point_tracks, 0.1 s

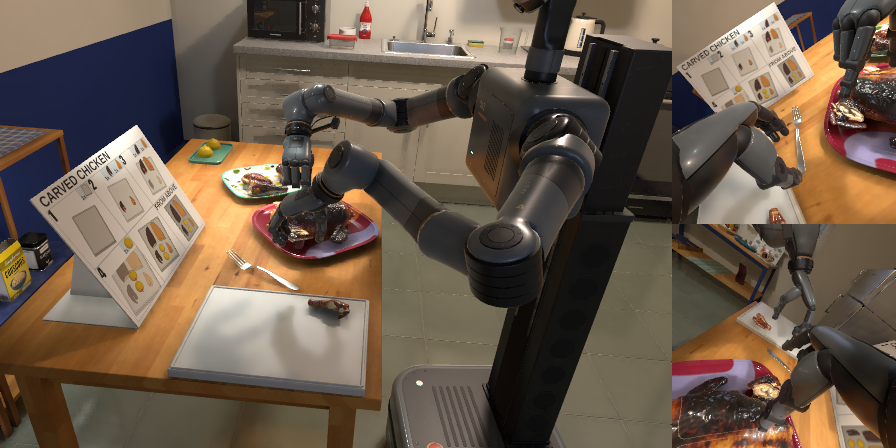R -78 -76 1209, 2 95 30, -10 30 -95, 70, tips 17 -13 122, 29 104 124, 6 43 74, -13 41 66. L -71 21 1054, 1 78 62, 98 12 -16, 55, tips 17 -11 124, 27 -82 125, 6 -83 125, -16 -82 121. Base. Camera 1411, 5 -88 -48
0: (300.5, 141.3, 1.172)
1: (305.4, 187.0, 1.251)
2: (299.5, 196.1, 1.166)
3: (0.017, -0.013, 0.122)
4: (0.029, 0.104, 0.124)
5: (0.006, 0.043, 0.074)
6: (-0.013, 0.041, 0.066)
10: (298.2, 185.6, 0.979)
11: (318.8, 235.2, 1.048)
12: (284.0, 230.9, 1.060)
13: (0.017, -0.011, 0.124)
14: (0.027, -0.082, 0.125)
15: (0.006, -0.083, 0.125)
16: (-0.016, -0.082, 0.121)
base: (0.000, 0.000, 0.000)

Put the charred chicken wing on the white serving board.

0: (309.6, 134.1, 1.225)
1: (311.7, 180.0, 1.298)
2: (309.0, 185.9, 1.211)
3: (0.017, -0.012, 0.122)
4: (0.029, 0.106, 0.124)
5: (0.006, 0.044, 0.074)
10: (308.2, 177.5, 1.023)
11: (330.3, 223.7, 1.094)
12: (296.8, 222.0, 1.105)
13: (0.017, -0.010, 0.124)
14: (0.027, -0.083, 0.125)
